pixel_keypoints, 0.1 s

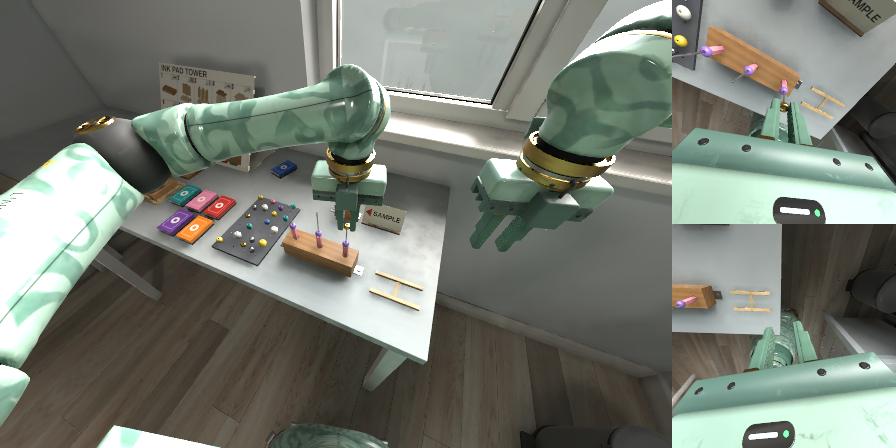R 230 24 333, -1 67 74, 99 11 -9, 26. L 21 -1 429, 0 66 75, 99 10 -10, 12. Base. Camera 476, 0 -67 -74

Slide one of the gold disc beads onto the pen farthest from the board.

R709422500 L512442567516513555503511553 B500500500
